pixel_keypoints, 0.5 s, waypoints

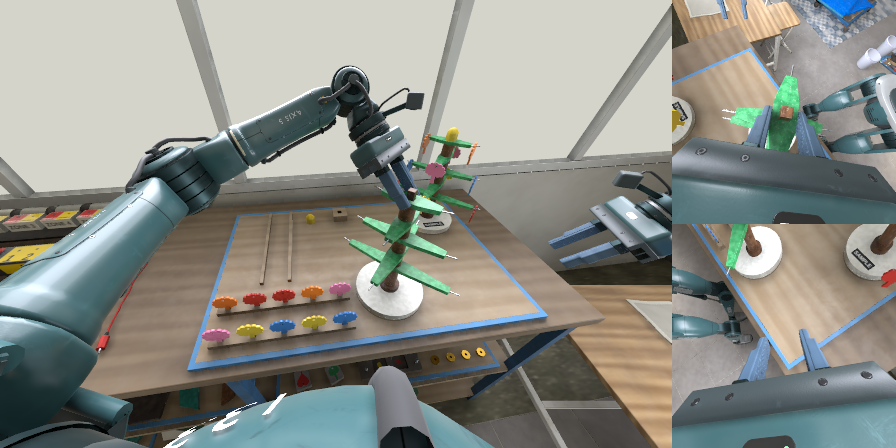R 460 56 452, -56 53 64, 27 -62 74, 42. L 132 -50 413, 54 83 16, -61 51 -61, 33. Base. Camera 526, 0 -77 -64

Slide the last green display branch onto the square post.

R811492500 L537374502562471493577448509 B500500500
